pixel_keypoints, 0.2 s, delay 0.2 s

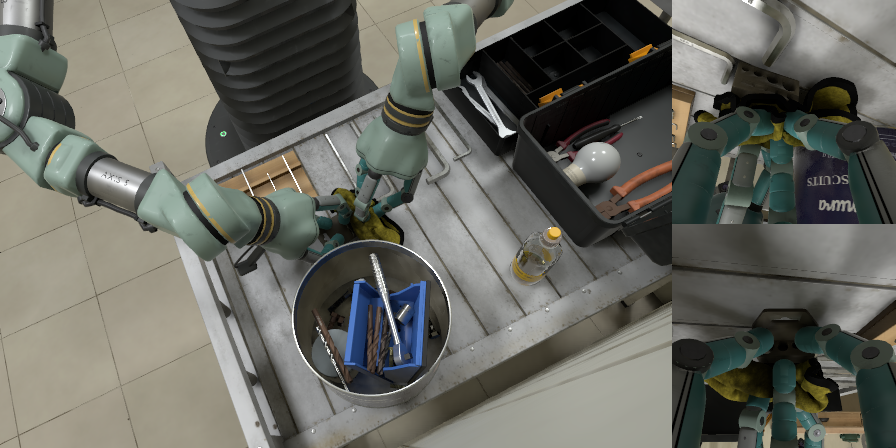R -2 5 691, 58 5 81, -15 -97 17, 19, tips 0 -18 146, 16 9 147, -15 9 147. L 51 -22 673, -22 70 69, 97 20 11, 5, tips 0 7 146, 9 -8 146, -10 -8 147. Base. Camera 643, -12 -43 -90

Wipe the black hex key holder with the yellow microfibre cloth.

R444500513499528511495483513t500493503i505498501m499500500 L540350536535454534502443530t500472481i468521471m533521470 B500500500
